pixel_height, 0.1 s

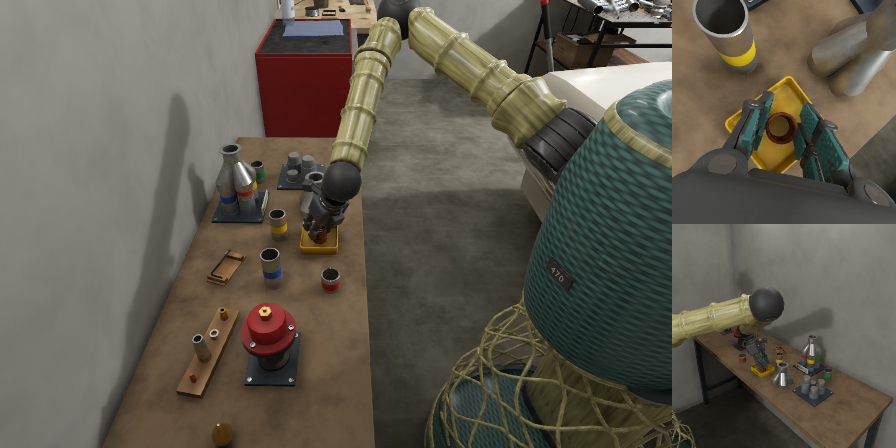R -53 685 804, -27 88 38, 81 0 59, 37. Camera 735, 0 64 76, 100 0 0

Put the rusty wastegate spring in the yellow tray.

R317225050500500500516
